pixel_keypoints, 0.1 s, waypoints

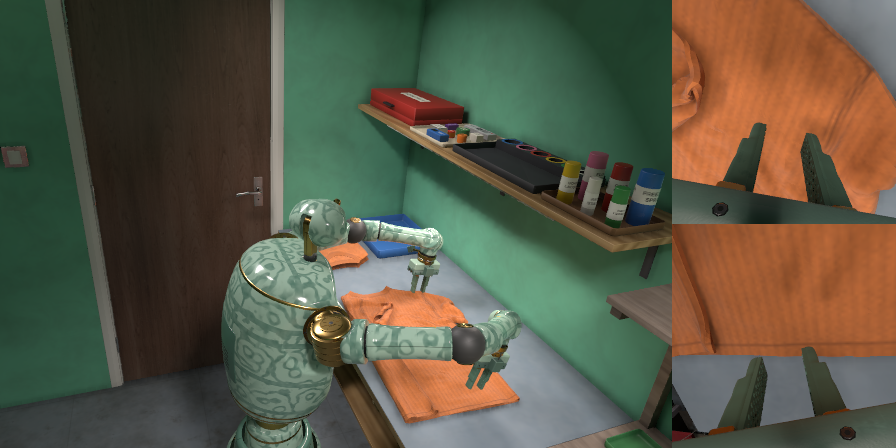R 409 470 1495, -31 90 30, 88 16 44, 33. L 315 249 1953, -17 92 36, 92 2 40, 33. Base. Camera 1107, 5 -91 -42

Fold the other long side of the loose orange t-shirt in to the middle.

R654687500630737500644737500 L588554500 B517499500
